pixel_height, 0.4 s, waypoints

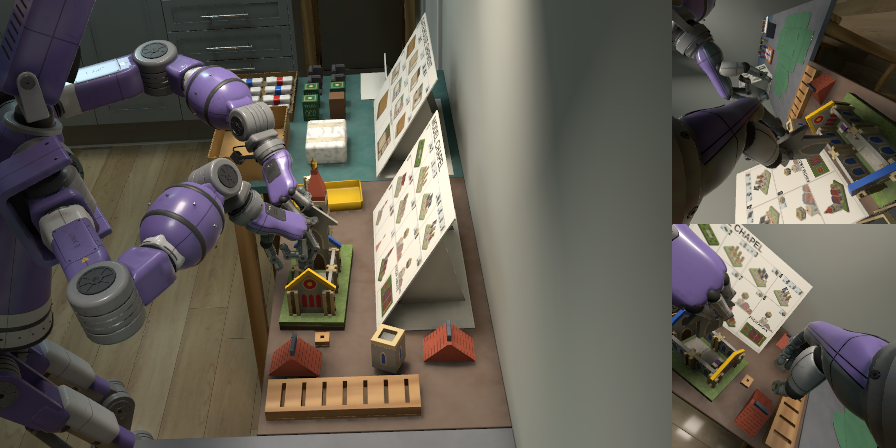R -145 948 1264, 2 100 1, 99 -2 10, 25, tips 15 27 124, 23 67 126, 7 67 125, -10 40 66. L -113 961 1421, 64 76 -5, 8 0 100, 1, tips 16 -38 124, 23 -54 125, 9 -54 125, -9 -34 65. Base. Camera 1166, -4 57 82, 100 7 0

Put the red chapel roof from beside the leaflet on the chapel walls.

R290286212499494502501t500500500i500500499r499500501 L308230176500500500499t503473487i498513494m496513493r500500500
